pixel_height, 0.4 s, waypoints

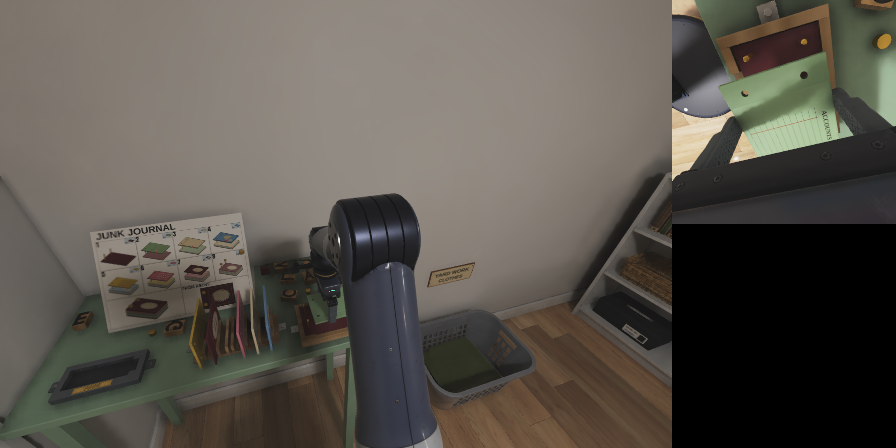R -27 605 539, -1 100 1, -31 -1 95, 104. Base. Camera 696, 0 53 85, 100 0 0

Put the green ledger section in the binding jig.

R325302093500505500488 B500500500
